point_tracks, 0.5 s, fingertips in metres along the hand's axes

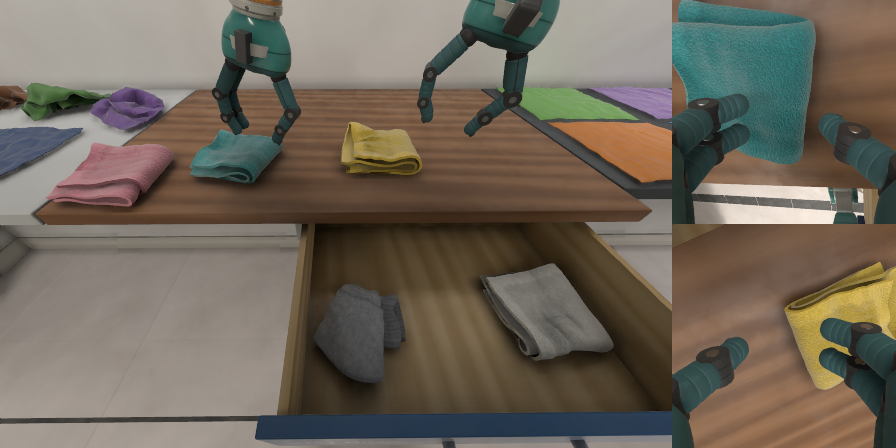R 167 -155 343, -21 66 73, -93 -37 7, 48, tips 0 -33 145, 12 32 146, -12 32 146. L -127 -157 390, -22 65 73, 95 33 -1, 47, tips 0 33 145, 12 -32 146, -12 -32 146. Base. Head 0 45. Camera 1036, 0 -71 -71
0: (512.5, 6.3, 0.256)
1: (473.2, 123.7, 0.341)
2: (427.7, 107.8, 0.346)
3 thumb: (0.000, -0.033, 0.145)
4 index: (0.012, 0.032, 0.146)
5 middle: (-0.012, 0.032, 0.146)
10: (256.2, 38.7, 0.303)
11: (277.1, 134.2, 0.390)
12: (238.3, 120.9, 0.390)
13 thumb: (0.000, 0.033, 0.145)
14 index: (0.012, -0.032, 0.146)
15 middle: (-0.012, -0.032, 0.146)
base: (0.000, 0.000, 0.000)
head: (0.001, 0.785)

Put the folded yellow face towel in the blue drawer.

0: (455.1, 38.5, 0.328)
1: (433.6, 128.2, 0.415)
2: (396.6, 118.7, 0.406)
5 middle: (-0.012, 0.033, 0.146)
10: (257.2, 53.4, 0.320)
11: (277.0, 141.7, 0.407)
12: (239.8, 128.9, 0.407)
13 thumb: (0.000, 0.033, 0.146)
14 index: (0.012, -0.031, 0.146)
15 middle: (-0.012, -0.032, 0.147)
